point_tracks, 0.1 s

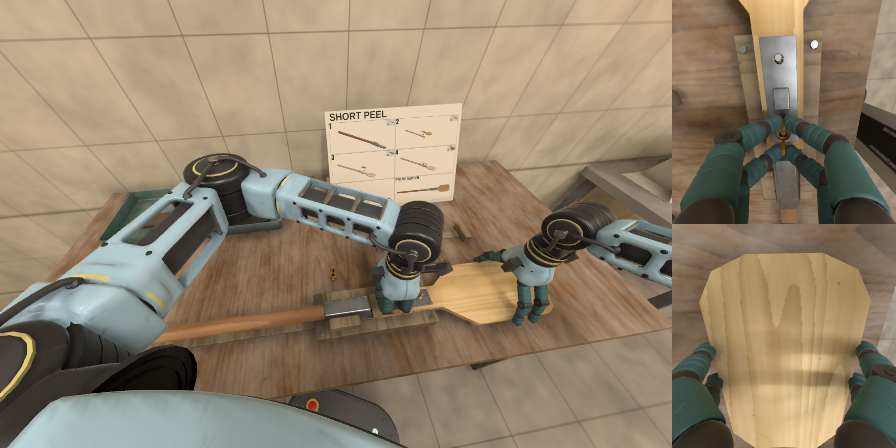R 391 147 530, 0 66 75, 14 75 -65, 112, tips 19 -74 125, 19 77 124, -19 78 123, -19 -75 125. L 112 157 477, 0 66 75, 8 75 -66, 0, tips 19 6 130, 19 -8 131, -19 -8 131, -19 7 131. Base. Head 17 49. Camera 1357, 0 -66 -75
0: (534.4, 257.9, 0.439)
1: (484.5, 261.5, 0.573)
2: (519.3, 313.5, 0.487)
3: (0.019, -0.074, 0.125)
4: (0.019, 0.077, 0.124)
5: (-0.019, 0.078, 0.123)
6: (-0.019, -0.075, 0.125)
10: (399.9, 268.3, 0.386)
11: (388.8, 301.4, 0.470)
12: (386.7, 292.3, 0.483)
13: (0.019, 0.006, 0.130)
14: (0.019, -0.008, 0.131)
15: (-0.019, -0.008, 0.131)
16: (-0.019, 0.007, 0.131)
base: (0.000, 0.000, 0.000)
head: (0.301, 0.852)

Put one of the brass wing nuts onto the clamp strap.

0: (534.1, 258.6, 0.440)
1: (484.3, 261.8, 0.574)
2: (518.7, 313.9, 0.488)
3: (0.018, -0.045, 0.133)
4: (0.019, 0.035, 0.134)
5: (-0.018, 0.034, 0.133)
6: (-0.019, -0.044, 0.133)
10: (399.7, 269.1, 0.388)
11: (386.4, 301.7, 0.472)
12: (388.6, 293.2, 0.485)
13: (0.020, 0.006, 0.130)
14: (0.019, -0.009, 0.131)
15: (-0.019, -0.009, 0.131)
16: (-0.019, 0.006, 0.131)
